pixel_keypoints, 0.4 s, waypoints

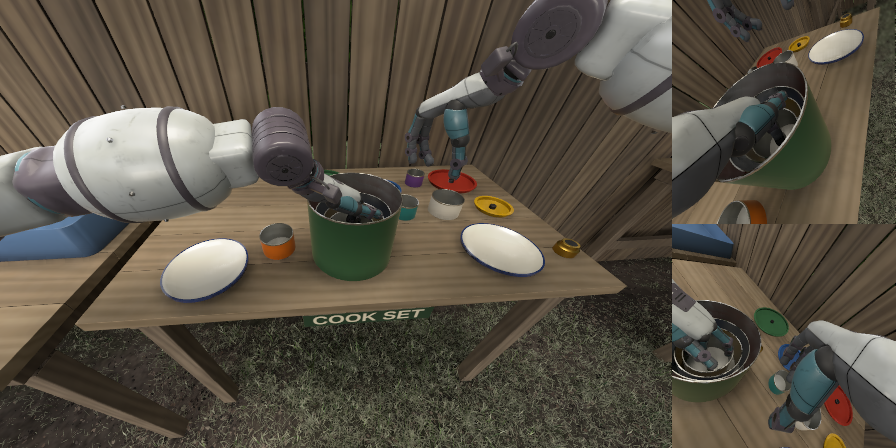R 203 -139 491, 0 77 63, -49 -55 68, 66, tips 15 -4 152, 30 96 155, 6 68 154. L 5 31 514, -4 81 58, -65 42 -63, 0, tips 73 -128 91, 28 -68 152, 6 -155 149. Base. Head -4 39. Camera 438, 0 -77 -63

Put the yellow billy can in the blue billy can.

R608313500t500500500i500500500m500501500 L504450504498523504504517504t500500500i500504498m501494497
